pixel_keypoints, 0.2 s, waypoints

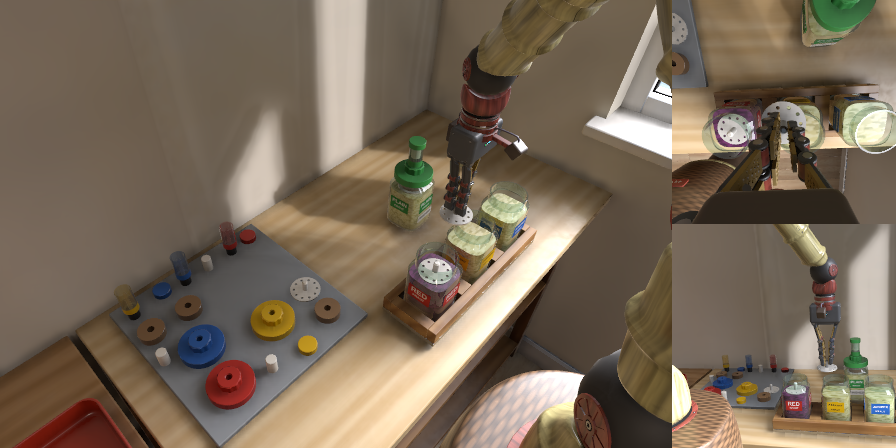R 241 -44 954, 0 72 69, 70 -49 51, 9. Base. Camera 854, -1 -72 -70

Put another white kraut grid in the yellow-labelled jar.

R656396504640474507645467502 B501500500
